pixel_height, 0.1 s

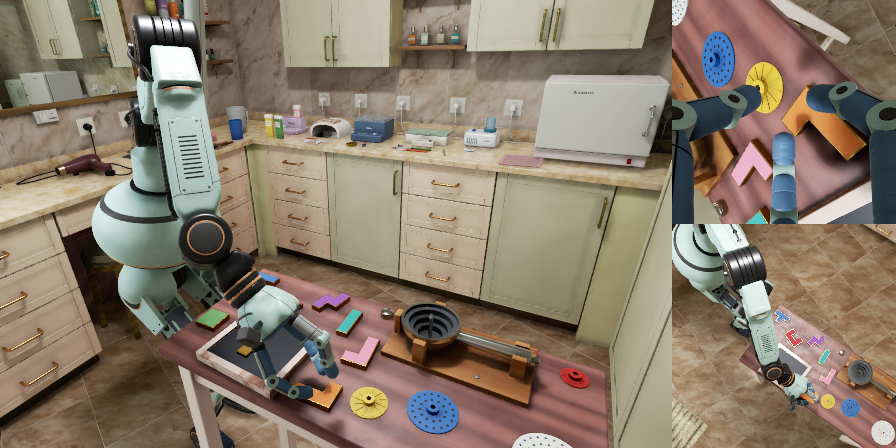R -42 443 432, 62 72 -31, -64 70 32, 37, tips 0 -26 147, 23 13 147, -23 13 147. Base. Camera 499, -2 42 91, 100 4 0

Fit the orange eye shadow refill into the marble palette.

R314379044500501500501i500500500m500500500 B500500500
